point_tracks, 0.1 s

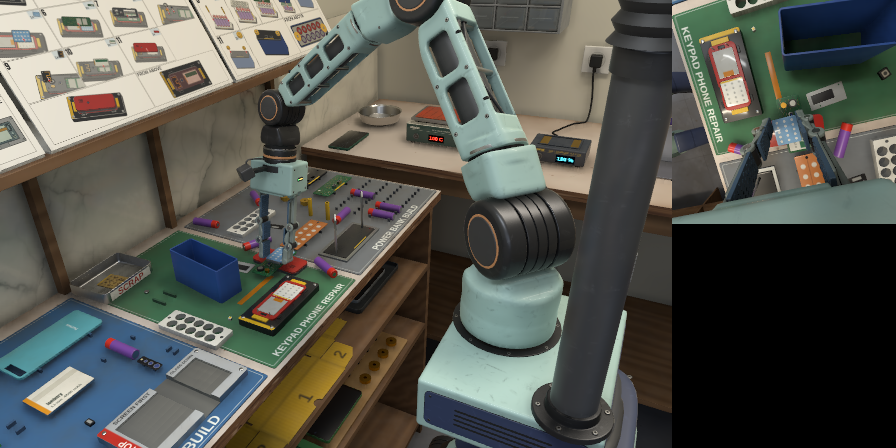R -120 51 1124, -7 95 30, -88 -20 43, 42. Base. Camera 623, -4 -88 -47
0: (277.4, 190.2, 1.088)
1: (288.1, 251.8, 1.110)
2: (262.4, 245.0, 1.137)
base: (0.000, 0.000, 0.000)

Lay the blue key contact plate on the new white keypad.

0: (279.5, 198.3, 1.050)
1: (290.4, 261.9, 1.072)
2: (264.2, 254.8, 1.098)
